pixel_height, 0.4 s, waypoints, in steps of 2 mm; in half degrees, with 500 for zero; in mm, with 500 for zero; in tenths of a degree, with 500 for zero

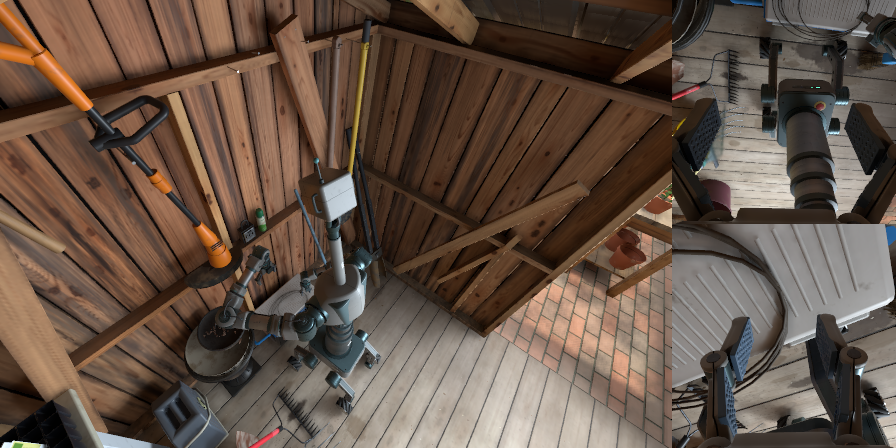R -115 1892 1028, 0 100 0, 91 0 42, 52. L -301 1338 811, 1 100 0, 58 0 81, 96. Base. Camera 2241, 4 74 68, 100 -6 0

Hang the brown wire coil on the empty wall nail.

R305294156500500500477 L266276452
